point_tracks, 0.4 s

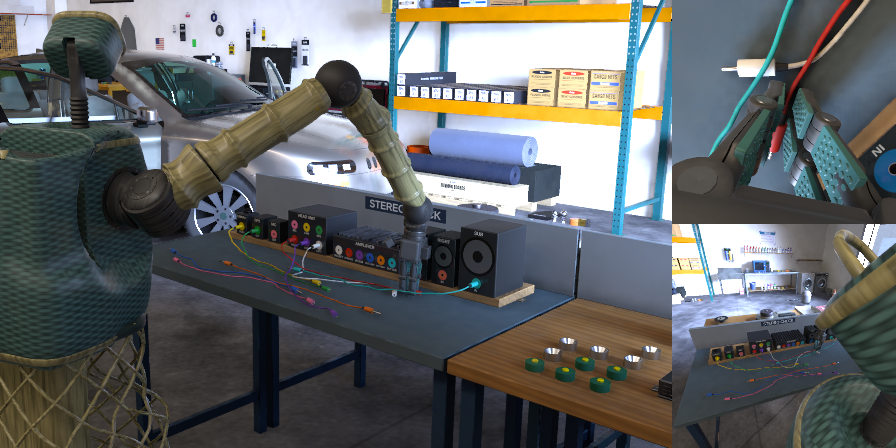R 209 182 2334, -9 97 24, 39 -19 90, 11. Camera 711, 1 -98 -22
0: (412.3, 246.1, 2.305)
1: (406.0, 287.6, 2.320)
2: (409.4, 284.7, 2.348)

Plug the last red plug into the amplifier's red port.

0: (411.6, 245.5, 2.305)
1: (405.9, 286.4, 2.325)
2: (408.1, 284.5, 2.343)
